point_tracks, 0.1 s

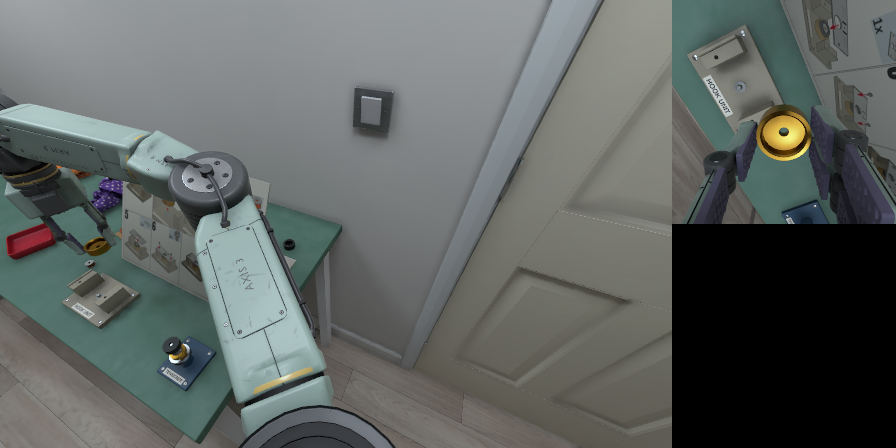R -507 33 542, 1 75 67, 77 -43 47, 41. Base. Head -10 42. Camera 1335, 0 -75 -66
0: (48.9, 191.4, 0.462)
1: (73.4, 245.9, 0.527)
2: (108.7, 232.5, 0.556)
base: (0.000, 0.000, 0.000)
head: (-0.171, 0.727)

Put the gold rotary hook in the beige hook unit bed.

0: (40.1, 217.1, 0.476)
1: (66.3, 267.9, 0.540)
2: (97.7, 252.4, 0.571)
